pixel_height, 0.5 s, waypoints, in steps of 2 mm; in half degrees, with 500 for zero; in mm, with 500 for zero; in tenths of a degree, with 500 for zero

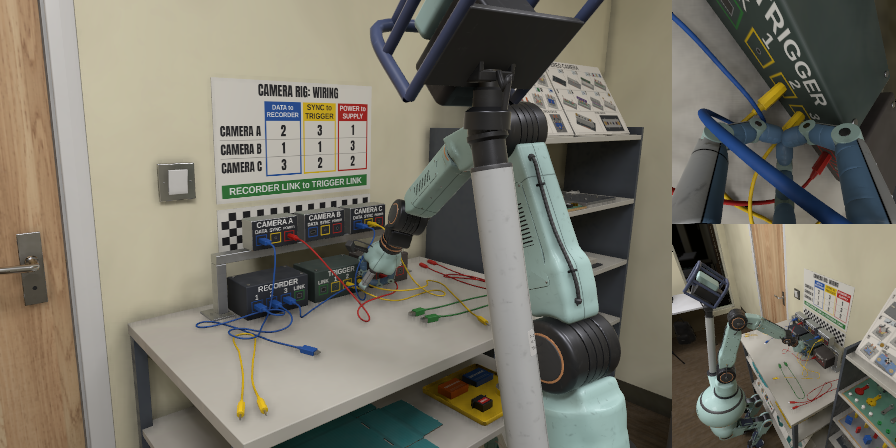R 80 413 1272, -34 80 50, 49 -30 82, 1, tips 0 -9 133, 5 3 130, -9 6 134. Base. Camera 1296, 0 20 98, 100 0 0

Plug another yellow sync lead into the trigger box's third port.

R368279447500500500518t500491500i509505503m494503499 B500500500
